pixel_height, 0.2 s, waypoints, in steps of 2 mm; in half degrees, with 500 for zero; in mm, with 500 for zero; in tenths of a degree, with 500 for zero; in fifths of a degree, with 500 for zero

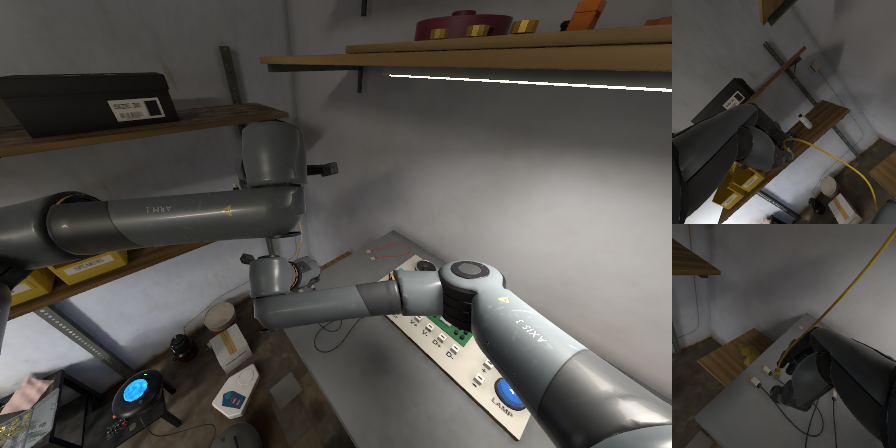R -99 511 419, -13 97 20, 64 -7 77, 29, tips 17 24 124, 26 69 125, 6 69 125, -13 41 66. L -153 235 418, -23 93 30, 47 37 -80, 0, tips 15 -44 123, 24 -58 126, 6 -50 122, -14 -43 56. Base. Head 0 36. Camera 1470, 0 59 81, 100 0 0

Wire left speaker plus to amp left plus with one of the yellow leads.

R300281480500500500491t500506500i500495500m500496500r500500500 L263197618500500500501t505473487i498519492m500508495r500500500 B500500500
